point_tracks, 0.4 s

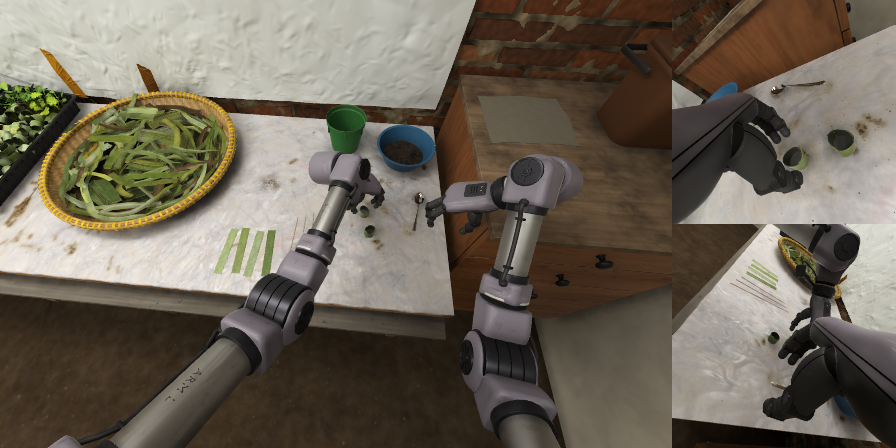R 264 2 650, 0 50 87, -93 -31 18, 58, tips 15 10 125, 24 83 126, 5 83 125, -11 40 66, -27 38 60. L 85 -51 800, 0 50 86, -92 34 -20, 48, tips 15 -15 124, 23 -79 125, 5 -79 125, -11 -40 66, -27 -38 59. Base. Head 11 60. Camera 711, 0 -50 -87
0: (467.9, 194.1, 0.546)
1: (463.5, 229.3, 0.643)
2: (430.3, 218.9, 0.657)
3: (0.015, 0.010, 0.125)
4: (0.024, 0.083, 0.126)
5: (0.005, 0.083, 0.125)
6: (-0.011, 0.040, 0.066)
7: (-0.027, 0.038, 0.060)
10: (368.5, 179.1, 0.697)
11: (353.5, 209.5, 0.793)
12: (374.5, 201.7, 0.807)
13: (0.015, -0.015, 0.124)
14: (0.023, -0.079, 0.125)
15: (0.005, -0.079, 0.125)
16: (-0.011, -0.040, 0.066)
17: (-0.027, -0.038, 0.059)
base: (0.000, 0.000, 0.000)
head: (0.200, 1.051)

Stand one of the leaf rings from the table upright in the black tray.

0: (467.8, 194.3, 0.546)
1: (463.5, 229.5, 0.643)
2: (430.1, 219.0, 0.657)
10: (368.2, 185.1, 0.717)
11: (354.3, 213.6, 0.814)
12: (373.4, 206.5, 0.827)
13: (0.015, -0.016, 0.125)
14: (0.023, -0.078, 0.126)
15: (0.005, -0.077, 0.126)
17: (-0.027, -0.037, 0.059)
